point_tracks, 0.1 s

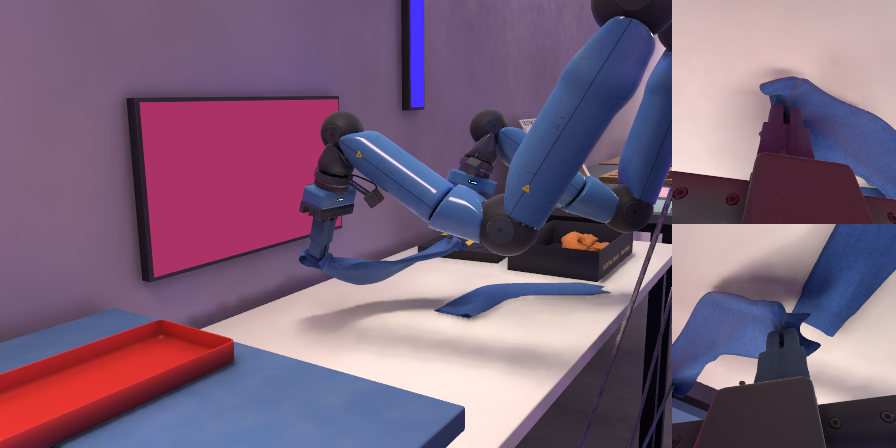R 238 20 1273, -30 95 4, 95 31 -7, 2. L -32 46 1173, -19 92 35, 65 -15 75, 3. Base. Camera 403, -3 -98 -18
0: (471.9, 176.1, 1.269)
1: (447.9, 231.3, 1.274)
2: (458.7, 234.7, 1.272)
10: (330.1, 187.4, 1.131)
11: (322.0, 246.8, 1.182)
12: (313.6, 249.1, 1.164)
base: (0.000, 0.000, 0.000)

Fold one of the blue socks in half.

0: (470.4, 176.7, 1.268)
1: (446.6, 232.0, 1.274)
2: (457.7, 235.4, 1.272)
10: (328.9, 188.1, 1.130)
11: (321.0, 247.6, 1.181)
12: (312.9, 249.8, 1.164)
